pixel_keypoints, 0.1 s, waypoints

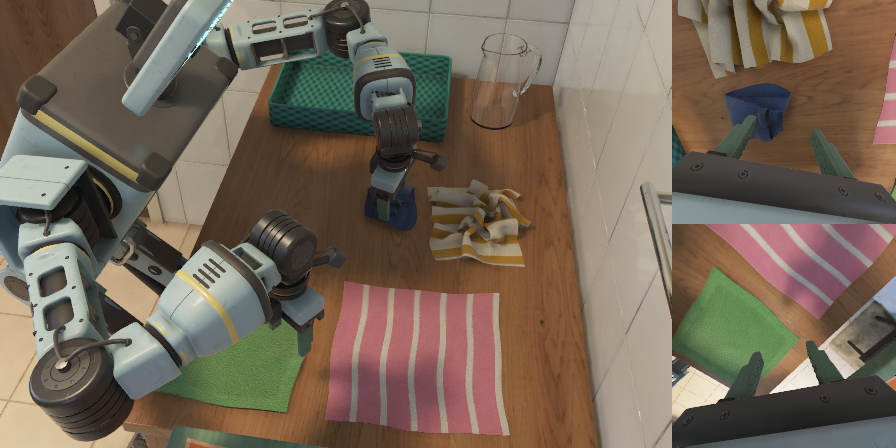R -73 173 1071, -1 71 70, 70 51 -51, 60. L 115 -50 1382, 4 58 81, -45 74 -51, 76. Base. Camera 1021, 0 -72 -70

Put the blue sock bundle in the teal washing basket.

R450589500 L556388517534470515574432509 B500500500
